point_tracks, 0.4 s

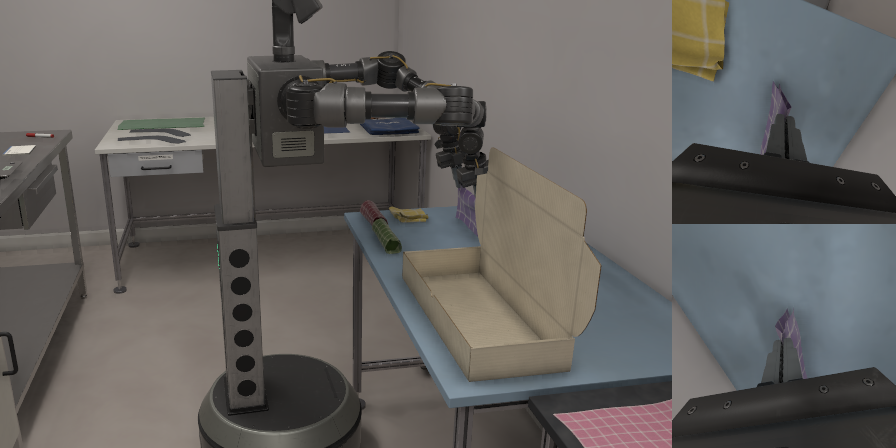R 449 -69 2073, 24 87 42, -96 29 -6, 2. L 418 -136 2269, 25 92 30, 96 -28 6, 2. Base. Camera 776, -1 -94 -34
0: (474.7, 165.4, 2.022)
1: (483.9, 199.8, 2.073)
2: (477.2, 201.8, 2.072)
10: (451.7, 148.8, 2.233)
11: (461.8, 181.8, 2.270)
12: (455.7, 183.6, 2.268)
base: (0.000, 0.000, 0.000)

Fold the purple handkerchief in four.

0: (470.6, 169.7, 2.024)
1: (483.0, 202.7, 2.075)
2: (476.0, 205.4, 2.075)
10: (447.5, 152.9, 2.236)
11: (460.9, 184.4, 2.273)
12: (454.4, 186.9, 2.272)
